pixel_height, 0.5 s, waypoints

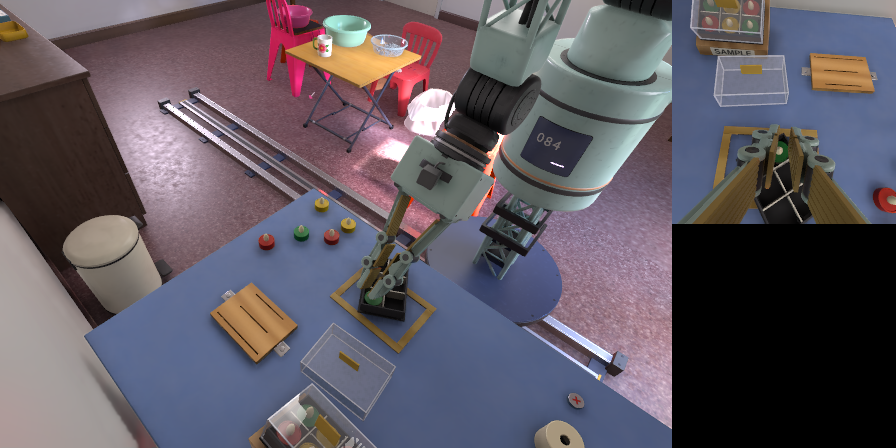R 96 519 365, -43 82 -38, -66 0 75, 15. Camera 588, 4 72 69, 100 -6 0

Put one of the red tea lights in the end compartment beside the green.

R336216087501506500508
